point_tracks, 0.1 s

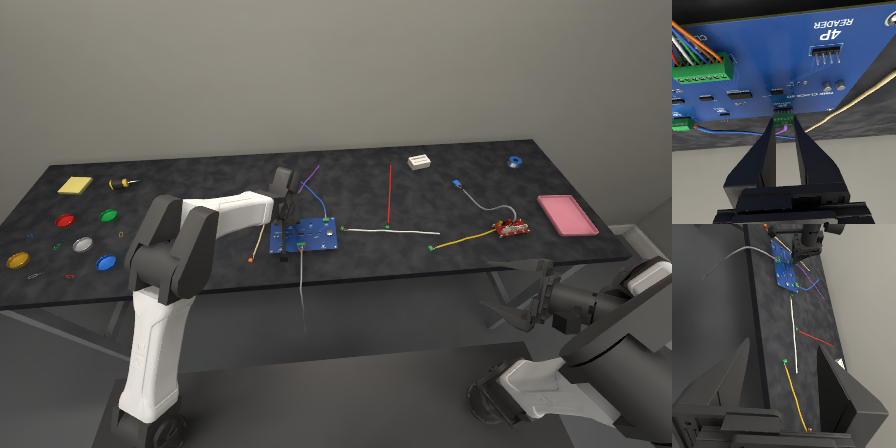R 291 113 525, -67 -15 72, 16 -98 -6, 75. L -142 -10 853, -6 -8 99, -100 7 -6, 21. Head -5 52. Camera 1499, 0 -61 -79
0: (570.5, 306.4, 0.438)
1: (483.9, 307.1, 0.528)
2: (493.8, 258.3, 0.522)
10: (284.1, 222.9, 0.734)
11: (282.0, 220.4, 0.852)
12: (295.3, 219.4, 0.855)
head: (-0.086, 0.912)

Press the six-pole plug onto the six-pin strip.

10: (283.8, 223.4, 0.736)
11: (283.7, 220.8, 0.855)
12: (293.7, 220.1, 0.857)
